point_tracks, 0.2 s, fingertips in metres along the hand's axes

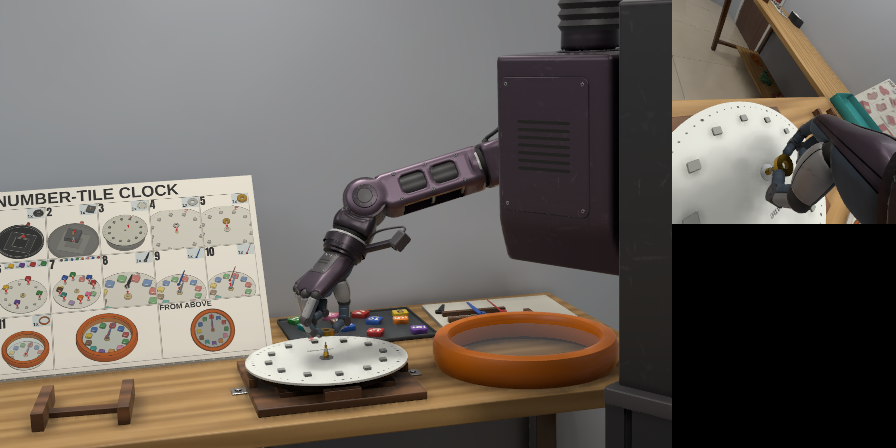R -13 158 1582, 4 99 17, -74 14 -66, 11, tips 15 22 91, 15 54 92, 5 38 53, -9 36 47, -18 35 42. Base. Camera 1276, -4 -98 -17
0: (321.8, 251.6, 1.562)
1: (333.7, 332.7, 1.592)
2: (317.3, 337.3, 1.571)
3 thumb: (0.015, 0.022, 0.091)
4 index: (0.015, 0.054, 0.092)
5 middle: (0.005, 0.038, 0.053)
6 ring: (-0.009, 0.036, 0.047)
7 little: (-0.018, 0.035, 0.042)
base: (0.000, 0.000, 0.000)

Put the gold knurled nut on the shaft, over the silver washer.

0: (322.0, 259.7, 1.564)
1: (331.0, 341.4, 1.590)
2: (320.5, 344.4, 1.577)
3 thumb: (0.014, 0.026, 0.089)
4 index: (0.016, 0.048, 0.089)
7 little: (-0.018, 0.034, 0.043)
